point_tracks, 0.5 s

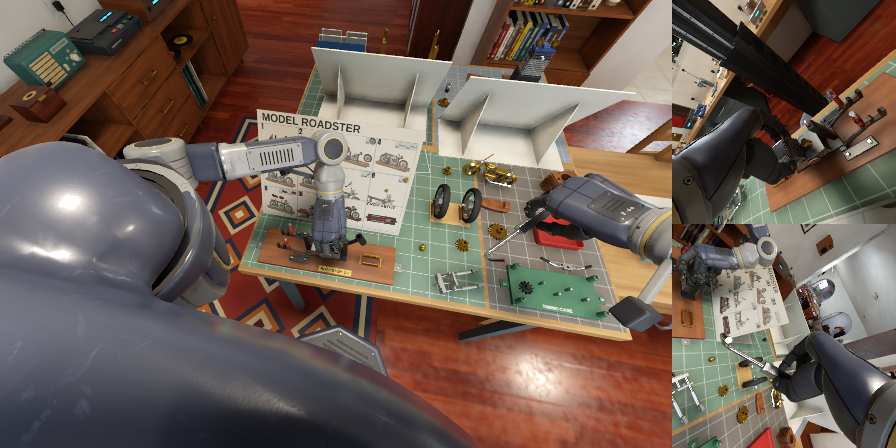R 338 -9 441, 15 12 98, -60 -78 19, 3, tips 16 34 124, 16 59 125, 7 45 63, -10 43 56, -22 41 51. L -15 44 661, 18 50 85, 19 -87 47, 30, tips 14 -23 124, 23 -68 125, 5 -68 125, -10 -43 56, -22 -42 51. Base. Head 29 62. Camera 707, 0 -48 -88
0: (596.2, 204.1, 0.323)
1: (542.2, 223.2, 0.439)
2: (531.8, 212.5, 0.443)
3: (0.016, 0.034, 0.124)
4: (0.016, 0.059, 0.125)
5: (0.007, 0.045, 0.063)
6: (-0.010, 0.043, 0.056)
7: (-0.022, 0.041, 0.051)
10: (317.7, 215.5, 0.559)
11: (330.9, 231.6, 0.673)
12: (326.9, 249.4, 0.650)
13: (0.014, -0.023, 0.124)
14: (0.023, -0.068, 0.125)
15: (0.005, -0.068, 0.125)
16: (-0.010, -0.043, 0.056)
17: (-0.022, -0.042, 0.051)
base: (0.000, 0.000, 0.000)
head: (0.505, 1.076)

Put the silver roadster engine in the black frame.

0: (596.4, 204.0, 0.323)
1: (541.6, 222.4, 0.439)
2: (532.6, 213.2, 0.443)
3: (0.018, 0.052, 0.117)
4: (0.019, 0.040, 0.117)
6: (-0.011, 0.042, 0.056)
7: (-0.021, 0.041, 0.051)
10: (317.9, 217.7, 0.566)
11: (330.4, 235.5, 0.677)
12: (327.6, 248.5, 0.660)
13: (0.014, -0.026, 0.124)
14: (0.023, -0.067, 0.125)
15: (0.005, -0.066, 0.124)
17: (-0.021, -0.041, 0.052)
